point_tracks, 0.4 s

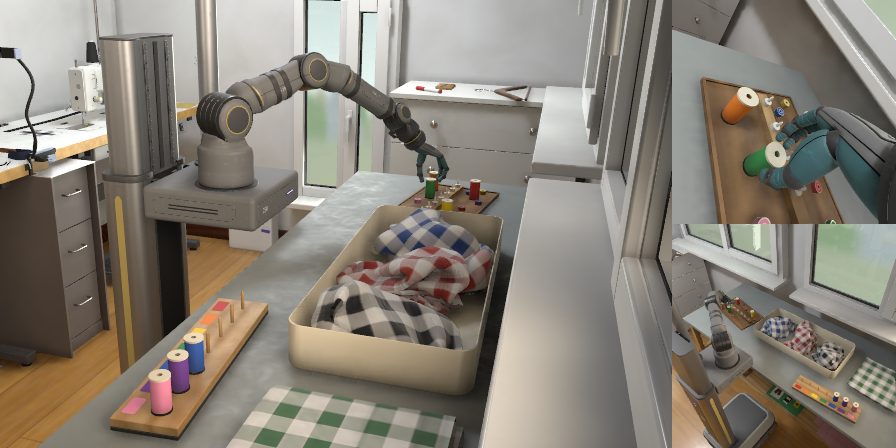R 275 -133 2002, 3 94 33, 98 -9 17, 38, tips 13 14 105, 20 64 106, 5 64 105. Base. Camera 580, 2 -95 -32
0: (430.6, 136.2, 1.963)
1: (420.2, 177.8, 1.997)
2: (439.4, 176.2, 2.007)
3: (0.013, 0.014, 0.105)
4: (0.020, 0.064, 0.106)
5: (0.005, 0.064, 0.105)
base: (0.000, 0.000, 0.000)

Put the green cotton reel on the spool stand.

0: (430.3, 138.8, 1.965)
1: (422.6, 180.1, 2.001)
2: (437.0, 178.9, 2.008)
3: (0.013, 0.021, 0.105)
4: (0.020, 0.054, 0.106)
5: (0.005, 0.056, 0.105)
